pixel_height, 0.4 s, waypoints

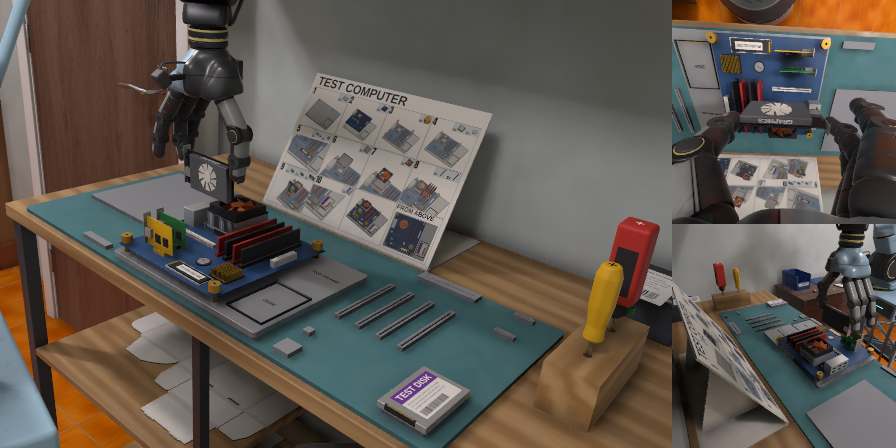R -182 329 1017, 0 100 1, -76 0 66, 110, tips 0 -69 176, 30 94 176, 0 65 178, -30 94 176. Base. Camera 514, 3 39 92, 100 -8 0

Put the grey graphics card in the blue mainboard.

R195184135500500501485t500534498i500500500m500449492r500500500 B500500500
